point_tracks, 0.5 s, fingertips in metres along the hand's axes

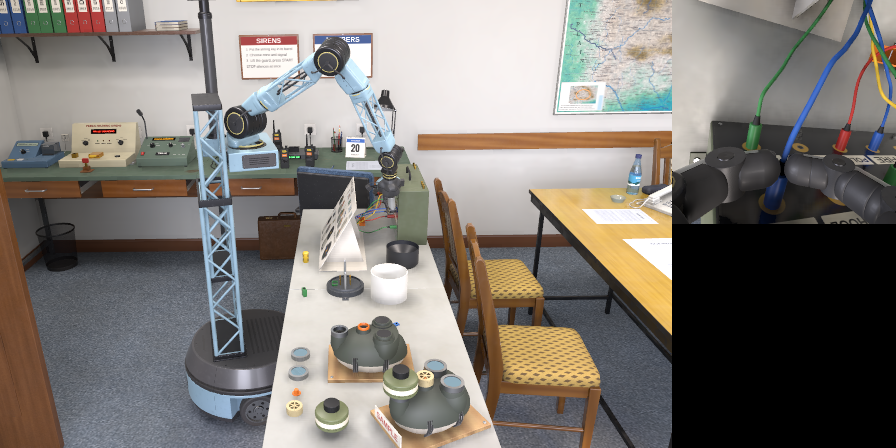R 226 -66 2545, 3 74 67, -18 -65 73, 2, tips 0 -15 157, 30 118 162, 0 11 159, -30 118 162. Camera 1024, -2 -93 -36
0: (388.0, 186.2, 2.464)
1: (387.6, 209.5, 2.536)
2: (386.4, 206.2, 2.553)
3 thumb: (0.000, -0.015, 0.157)
4 index: (0.030, 0.118, 0.162)
5 middle: (0.000, 0.011, 0.159)
6 ring: (-0.030, 0.118, 0.162)

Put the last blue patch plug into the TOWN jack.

0: (381.7, 174.8, 2.442)
1: (382.6, 200.3, 2.504)
2: (380.6, 195.2, 2.532)
3 thumb: (0.000, -0.021, 0.158)
4 index: (0.030, 0.124, 0.158)
5 middle: (0.000, 0.020, 0.160)
6 ring: (-0.030, 0.124, 0.158)
